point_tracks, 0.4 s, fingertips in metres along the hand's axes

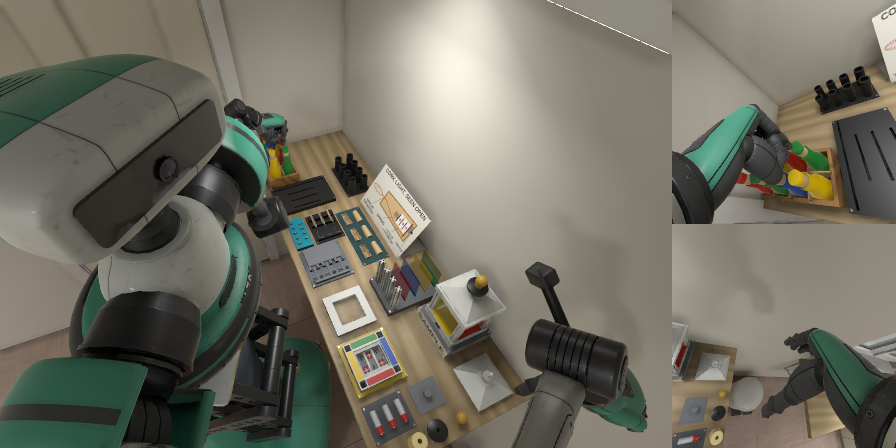R 324 235 467, -1 63 78, 100 3 -1, 96, tips 15 -12 123, 21 106 124, 4 106 125, -13 107 122, -28 104 102. L -185 -279 1138, 13 51 85, -71 64 -28, 0, tips 21 -44 80, 17 -47 124, 6 -44 75, -10 -41 66, -22 -38 60. Base. Camera 894, 1 -62 -78
0: (623.5, 365.4, 0.373)
1: (523.5, 388.7, 0.467)
2: (606.6, 391.7, 0.466)
3 thumb: (0.015, -0.012, 0.123)
4 index: (0.021, 0.106, 0.124)
5 middle: (0.004, 0.106, 0.125)
6 ring: (-0.013, 0.107, 0.122)
7 little: (-0.028, 0.104, 0.102)
10: (270.8, 113.8, 1.036)
11: (278.9, 143.2, 1.135)
12: (283.3, 139.9, 1.141)
13 thumb: (0.021, -0.044, 0.080)
14 index: (0.017, -0.047, 0.124)
15 middle: (0.006, -0.044, 0.075)
16 ring: (-0.010, -0.041, 0.066)
17 little: (-0.022, -0.038, 0.060)
base: (0.000, 0.000, 0.000)

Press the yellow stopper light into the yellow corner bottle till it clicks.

0: (624.2, 367.8, 0.371)
1: (523.7, 390.5, 0.466)
2: (607.1, 393.5, 0.464)
10: (258.2, 116.8, 1.025)
11: (267.5, 146.2, 1.124)
12: (272.0, 142.8, 1.130)
14 index: (0.017, -0.049, 0.125)
